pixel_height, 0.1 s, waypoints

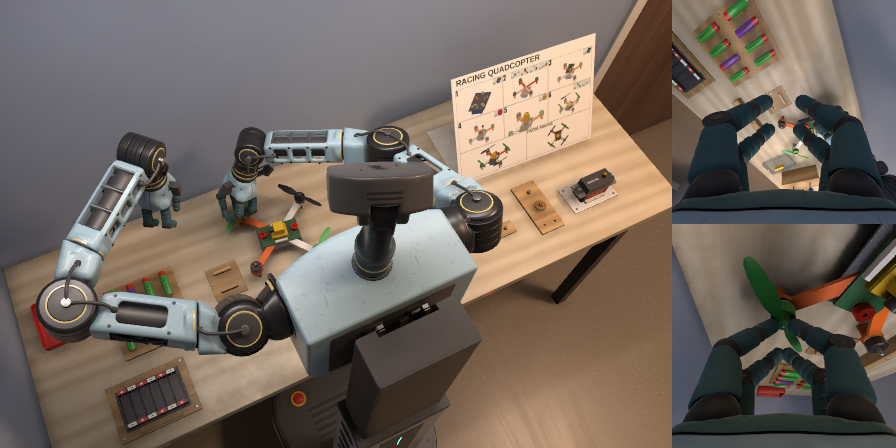R -209 1404 794, -26 94 -23, 67 0 -75, 8, tips 19 -13 131, 19 12 131, -19 4 131, -19 -7 131. L -322 1207 677, 0 100 0, 7 0 100, 22, tips 19 19 131, 19 -19 131, -19 -18 131, -19 19 131. Base. Camera 1477, 3 88 48, 100 -3 0

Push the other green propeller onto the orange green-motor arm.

R233212072500500500502t500498500i500502500m500502500r500498500 L165213270500500499499t500501500i500500500m500501500r500501500 B500501500
